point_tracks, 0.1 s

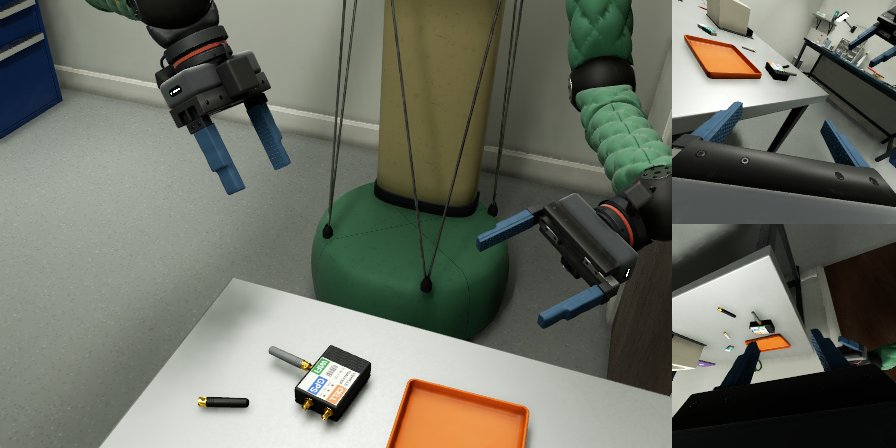R -87 -60 755, 42 89 15, 53 -38 76, 72. L 205 60 784, -89 40 -19, -43 -67 61, 110. Camera 552, 0 -81 -59
0: (205.7, 66.1, 0.737)
1: (228.2, 182.3, 0.720)
2: (280.1, 155.2, 0.790)
10: (602.6, 233.0, 0.807)
11: (483.5, 237.0, 0.823)
12: (551.5, 319.1, 0.745)

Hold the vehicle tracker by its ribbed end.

0: (234.8, 72.1, 0.722)
1: (252.5, 190.5, 0.699)
2: (282.1, 174.8, 0.785)
10: (602.5, 233.0, 0.807)
11: (483.4, 236.9, 0.823)
12: (551.4, 319.0, 0.745)
